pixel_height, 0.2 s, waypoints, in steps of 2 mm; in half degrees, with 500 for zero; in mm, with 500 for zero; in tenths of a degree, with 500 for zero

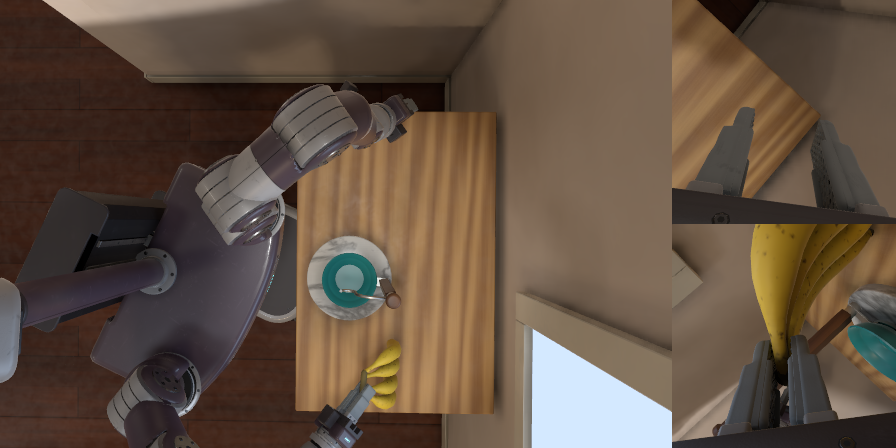R 29 1192 -371, 61 36 70, -56 83 6, 13. L 105 1166 229, 40 87 28, 72 -49 49, 44. Base. Camera 2172, -3 100 -1, 100 3 0

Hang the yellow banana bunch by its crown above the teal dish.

R368391492501500504497 L400113503500501499500 B500500500
